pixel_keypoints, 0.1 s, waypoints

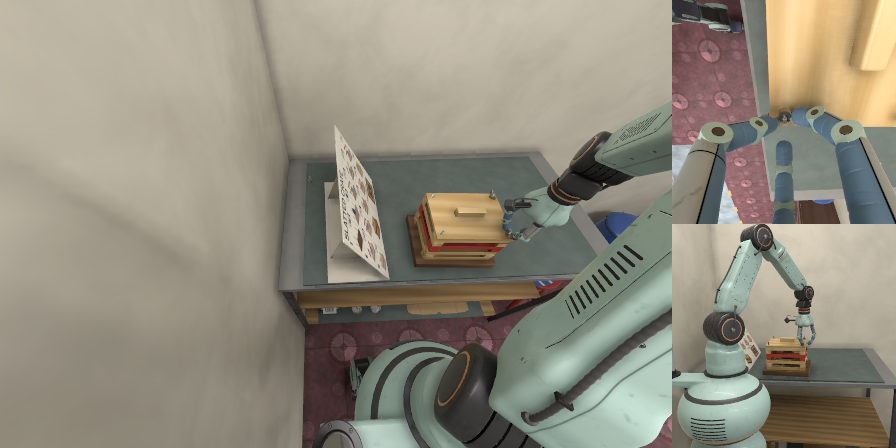R 479 19 634, 0 53 85, 50 -73 46, 24, tips 0 -16 146, 20 6 149, -20 12 146. Base. Camera 737, 0 -54 -84

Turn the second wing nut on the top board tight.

R710465503678515503675499501t500500500i503499500m504498500 B500500500
